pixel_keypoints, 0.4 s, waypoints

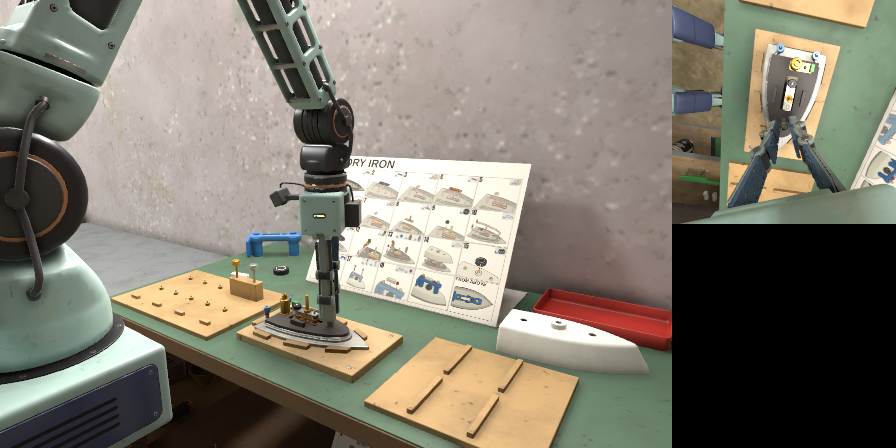R -11 126 742, 2 97 23, 19 -23 95, 20. Base. Camera 1204, -2 -97 -23

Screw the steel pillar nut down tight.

R490507500495621514490614488
